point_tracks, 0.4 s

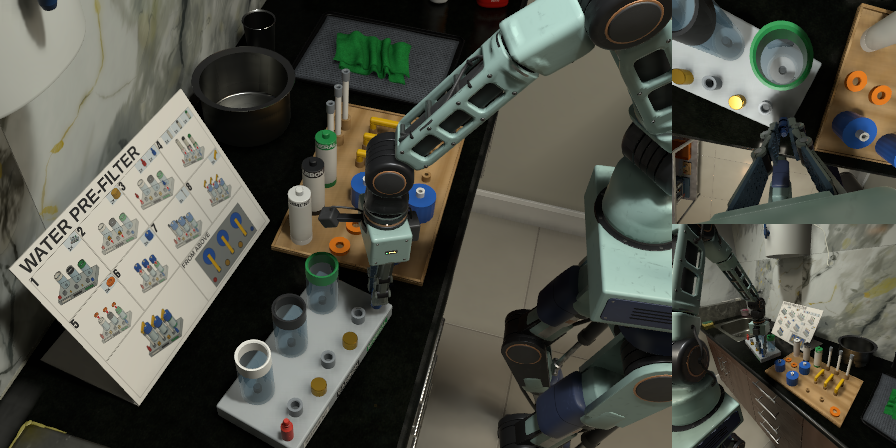R 68 104 1240, -1 65 76, -18 -75 64, 16. Base. Camera 1082, 0 -66 -75
0: (381.7, 240.2, 1.150)
1: (379.7, 296.5, 1.229)
2: (374.9, 278.6, 1.252)
base: (0.000, 0.000, 0.000)

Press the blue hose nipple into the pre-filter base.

0: (381.2, 248.8, 1.166)
1: (378.8, 299.9, 1.250)
2: (376.2, 290.0, 1.263)
